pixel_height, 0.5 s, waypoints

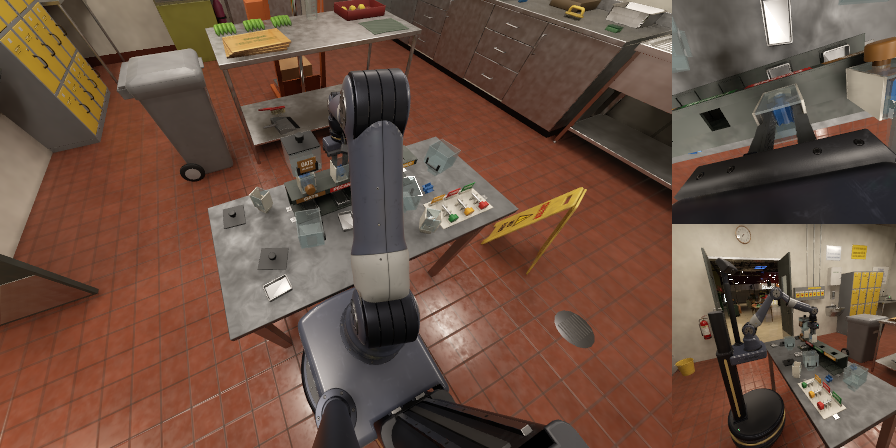R 14 569 641, -1 100 0, -91 -1 -42, 28. Base. Head -24 56. Camera 751, 0 83 56, 100 0 0

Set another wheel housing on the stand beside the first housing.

R340154239500500500540 B500500500 E500500
